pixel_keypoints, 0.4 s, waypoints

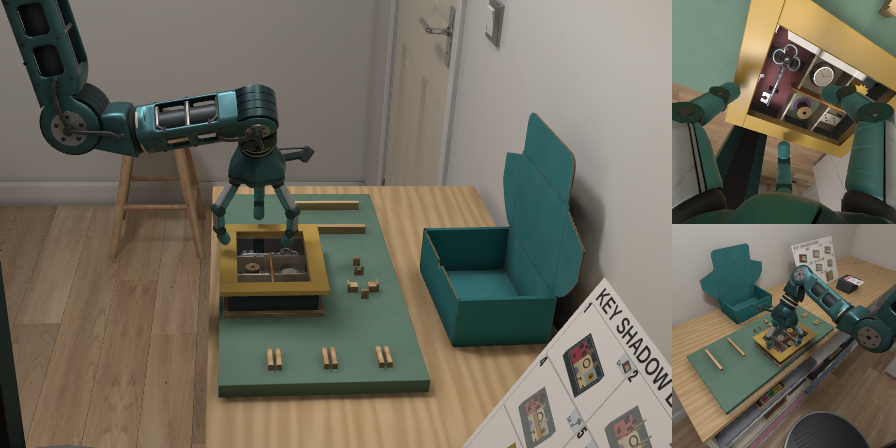R -132 9 1510, -5 89 45, 2 45 -89, 102, tips 0 -64 152, 49 29 153, -49 28 152. Base. Camera 803, 5 -89 -45

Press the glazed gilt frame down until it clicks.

R407399515410479505402515525t500514500i484491491m516490490 B500500500
